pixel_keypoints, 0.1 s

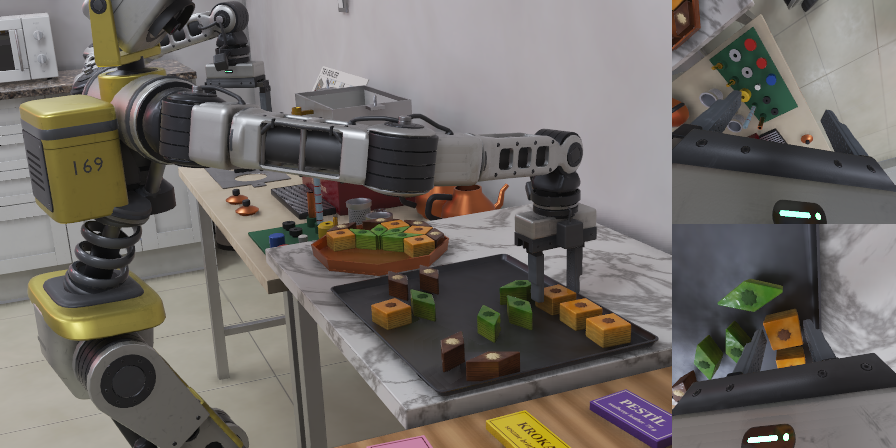R 326 96 1312, 7 95 29, 93 -17 34, 52. L -194 -207 1797, 7 95 29, -91 -5 41, 110. Base. Camera 528, -7 -95 -29

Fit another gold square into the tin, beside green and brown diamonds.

R717479500701599502732589497 L398259500 B500500500
